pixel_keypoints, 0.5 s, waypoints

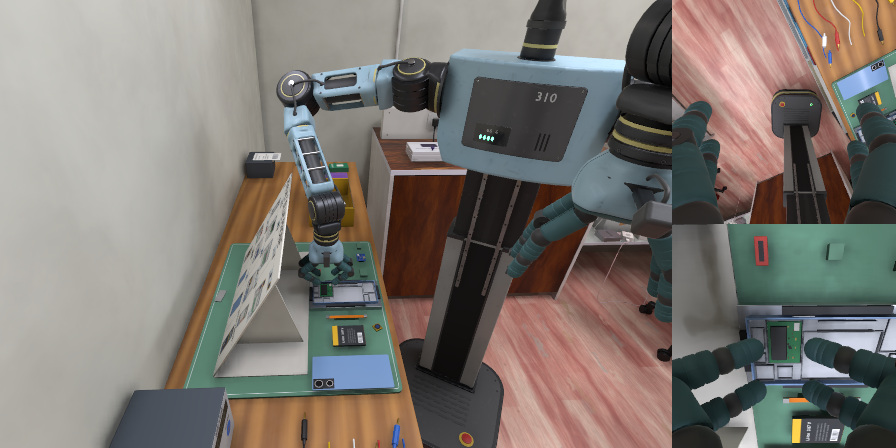R -26 149 929, -2 84 54, 100 -2 5, 26, tips 19 -21 109, 19 21 109, -19 22 109, -19 -22 109. L 261 54 378, -1 84 54, -89 -26 38, 112, tips 19 66 131, 19 -66 131, -19 -66 131, -19 66 131. Base. Camera 676, 2 -84 -54

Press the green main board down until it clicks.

R489528501485584502493584500t500553511i500489531m500489531r500511530 L800417500 B500500500
